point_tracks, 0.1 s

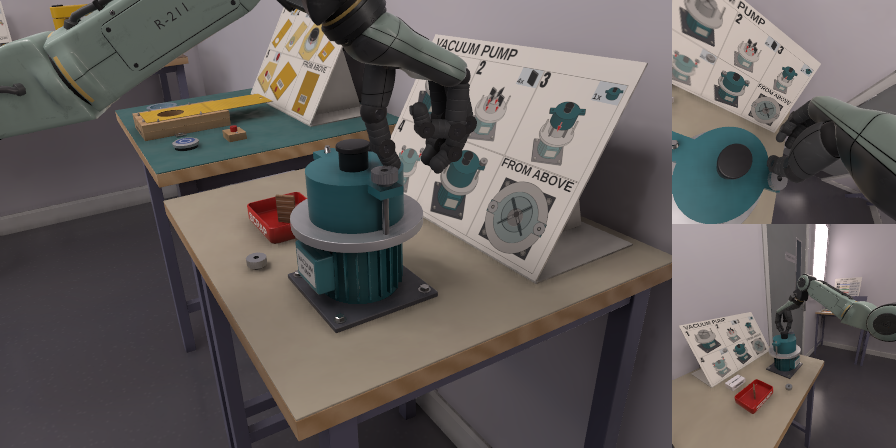R 87 -76 623, 6 90 44, 95 -18 24, 28, tips 27 34 148, 31 81 150, 8 81 150, -13 48 80. Base. Camera 405, -6 -90 -44
0: (412.4, 45.8, 0.570)
1: (392.5, 159.4, 0.617)
2: (431.6, 152.9, 0.628)
3: (0.027, 0.034, 0.148)
4: (0.031, 0.081, 0.150)
5: (0.008, 0.081, 0.150)
6: (-0.013, 0.048, 0.080)
base: (0.000, 0.000, 0.000)

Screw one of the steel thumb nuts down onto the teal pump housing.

0: (416.9, 48.5, 0.554)
1: (397.8, 164.8, 0.601)
2: (435.7, 158.2, 0.612)
3: (0.016, 0.037, 0.147)
6: (-0.013, 0.048, 0.079)
